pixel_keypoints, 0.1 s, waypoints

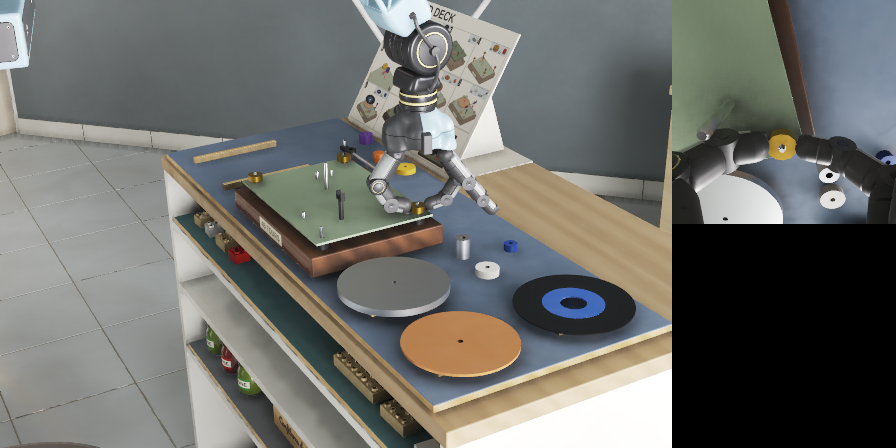R 135 -25 1736, 4 90 43, 99 -10 13, 21, tips 0 -24 157, 30 115 165, 0 20 159, -30 115 166. Base. Camera 795, -4 -90 -42

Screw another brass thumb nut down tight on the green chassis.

R581374500573481496589471504t500500499i500503498m500500499r500504497 B500500500
